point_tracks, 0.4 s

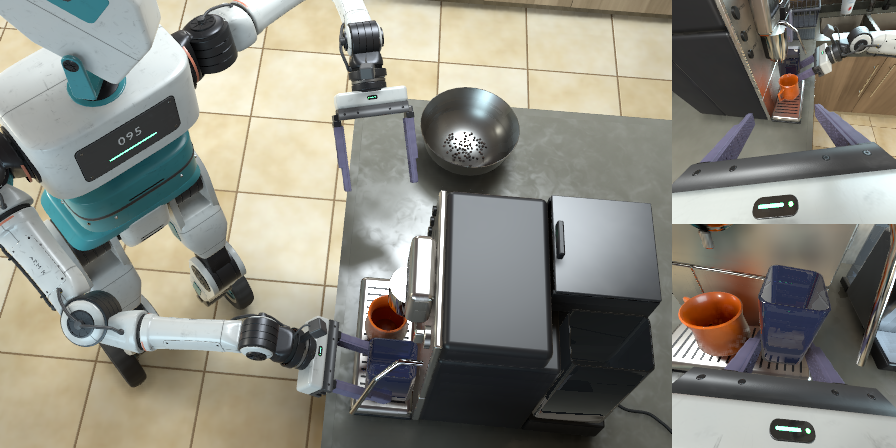R 88 278 1501, 84 34 43, -10 86 -49, 70. L 82 -80 1520, 13 99 10, -99 14 -9, 113. Camera 2421, 1 -49 -87
0: (327.4, 358.4, 1.449)
1: (384.8, 352.7, 1.523)
2: (381.5, 399.9, 1.478)
10: (371.6, 114.4, 1.508)
11: (344.1, 184.3, 1.514)
12: (414.8, 174.8, 1.526)

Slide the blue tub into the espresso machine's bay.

0: (327.4, 359.4, 1.451)
1: (384.6, 350.3, 1.527)
2: (381.4, 403.3, 1.477)
10: (371.7, 114.5, 1.508)
11: (344.2, 184.4, 1.514)
12: (414.9, 174.9, 1.526)
